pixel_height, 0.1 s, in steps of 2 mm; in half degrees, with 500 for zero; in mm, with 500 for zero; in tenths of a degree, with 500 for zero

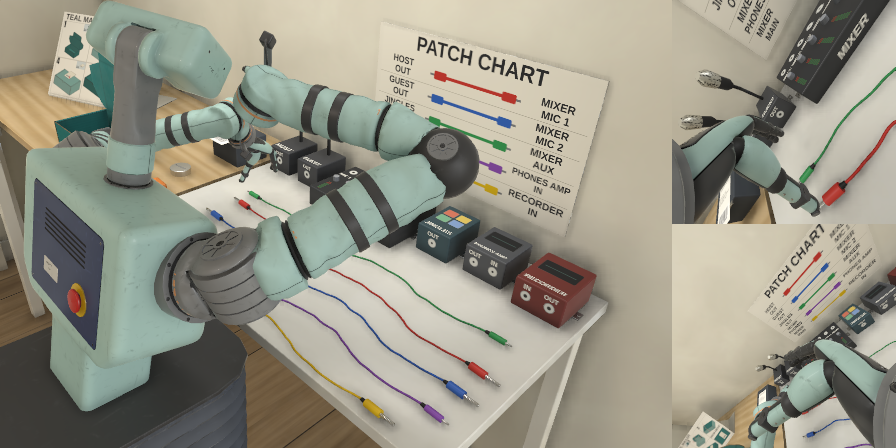R -103 345 1038, -50 4 86, 79 43 43, 81, tips 13 -10 103, 18 89 104, 3 90 105. L -170 679 1319, -15 98 14, -73 -2 -68, 81, tips 13 10 103, 18 -89 104, 3 -89 105. Base. Camera 1554, 2 53 85, 100 -3 0

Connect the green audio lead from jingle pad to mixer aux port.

R271078605500500500500 L257160447524499516500t500500500m500500500 B500500500
